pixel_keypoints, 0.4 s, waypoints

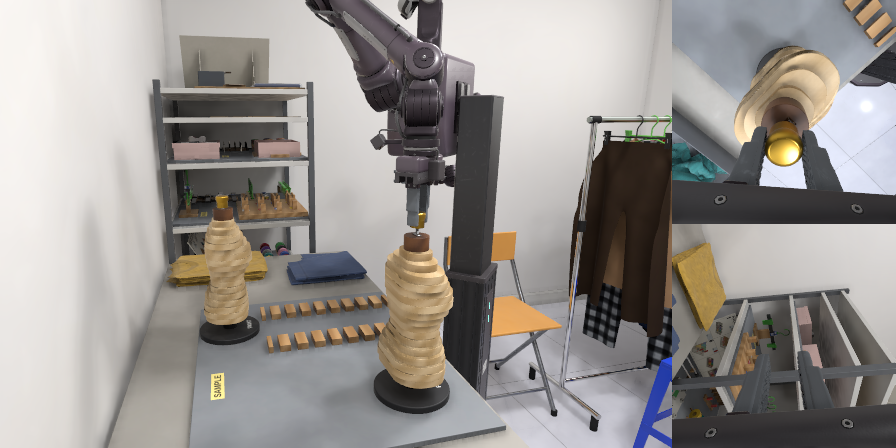R 228 -178 1700, -100 0 4, -1 -97 -23, 24. L 158 -12 882, 0 97 23, 58 -19 79, 31. Base. Camera 580, 0 -97 -23

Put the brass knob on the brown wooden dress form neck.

R592427500559436500560419500 L583398502581488489577491516 B500500500
